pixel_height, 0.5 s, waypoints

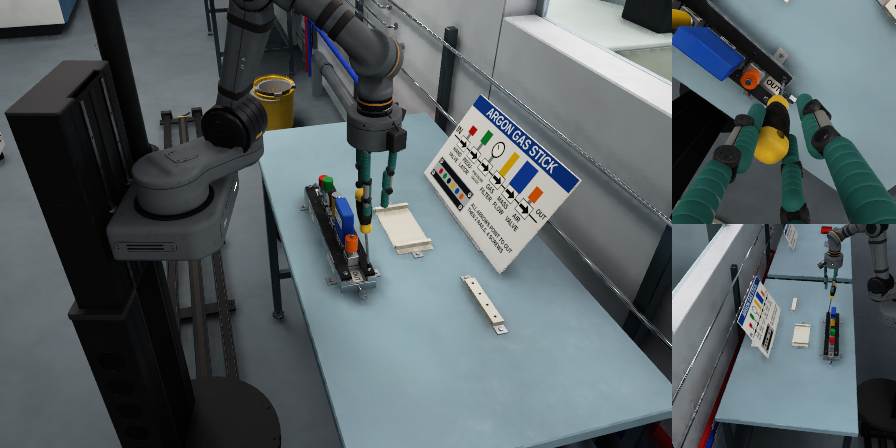R 71 626 931, 1 100 0, 99 -1 14, 37. Base. Camera 846, 0 59 81, 100 0 0

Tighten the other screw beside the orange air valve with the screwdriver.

R371202218501636500491 B500500500
